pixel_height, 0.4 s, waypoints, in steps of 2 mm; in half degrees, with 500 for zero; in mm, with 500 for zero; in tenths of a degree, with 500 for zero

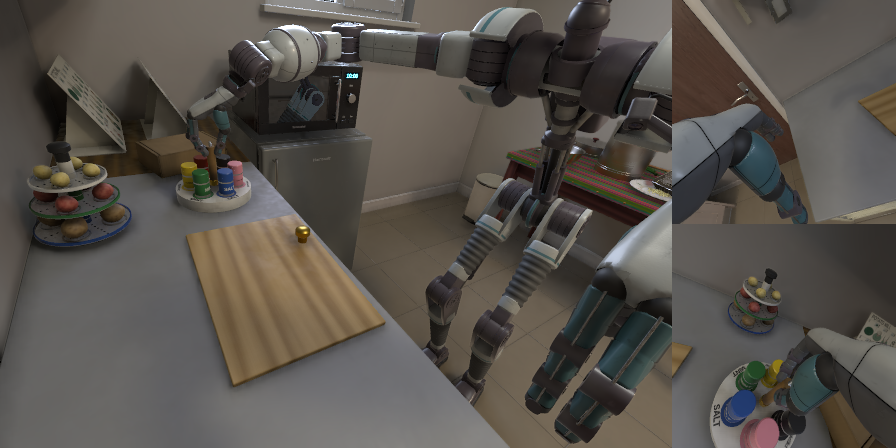R -317 344 889, 0 100 -1, -98 0 -18, 12, tips 22 41 153, 31 73 154, 6 75 154. L 247 232 185, 0 100 0, 79 0 62, 119, tips 22 14 152, 30 -130 154, 6 -130 154. Base. Camera 1311, 5 53 85, 100 -10 0

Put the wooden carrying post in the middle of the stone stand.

R209148483501596500488t500514496i499492498m500494498 L586356539 B500500500
